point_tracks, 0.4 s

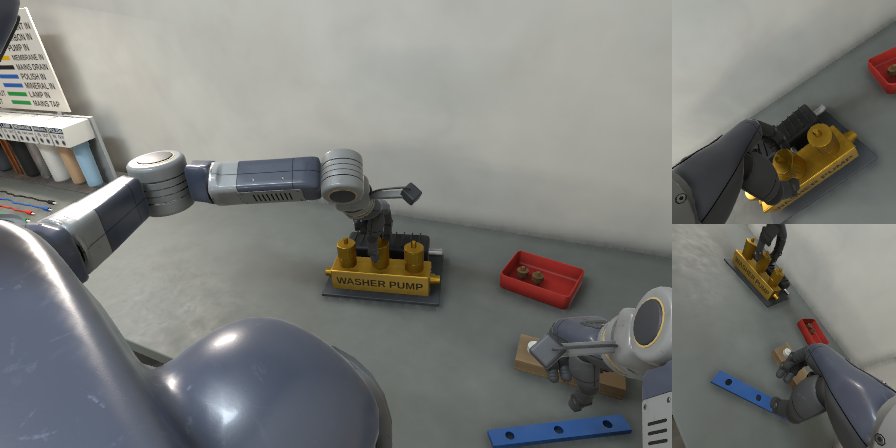R 300 210 561, 11 85 51, 0 -52 86, 28, tips 15 26 125, 24 68 126, 7 69 126, -10 41 66, -22 39 59. L 85 46 860, 11 85 51, -33 51 -79, 42, tips 15 -18 124, 23 -75 125, 6 -75 125, -10 -40 63, -22 -39 58. Base. Camera 594, -11 -85 -51
0: (584.7, 316.9, 0.500)
1: (575.9, 401.7, 0.541)
2: (559.0, 370.8, 0.582)
3: (0.015, 0.026, 0.125)
4: (0.024, 0.068, 0.126)
5: (0.007, 0.069, 0.126)
6: (-0.010, 0.041, 0.066)
7: (-0.022, 0.039, 0.059)
10: (373.7, 192.5, 0.799)
11: (373.8, 255.5, 0.835)
12: (381.7, 237.9, 0.885)
13: (0.015, -0.018, 0.124)
14: (0.023, -0.075, 0.125)
15: (0.006, -0.075, 0.125)
16: (-0.010, -0.040, 0.063)
17: (-0.022, -0.039, 0.058)
base: (0.000, 0.000, 0.000)

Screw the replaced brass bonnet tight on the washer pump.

0: (585.3, 317.4, 0.499)
1: (576.4, 402.1, 0.541)
2: (559.5, 371.2, 0.582)
4: (0.024, 0.068, 0.125)
7: (-0.021, 0.039, 0.059)
10: (374.2, 192.7, 0.799)
11: (385.6, 252.5, 0.840)
12: (370.7, 240.5, 0.881)
13: (0.015, -0.023, 0.124)
14: (0.023, -0.072, 0.125)
15: (0.007, -0.070, 0.125)
16: (-0.010, -0.040, 0.066)
17: (-0.021, -0.039, 0.060)
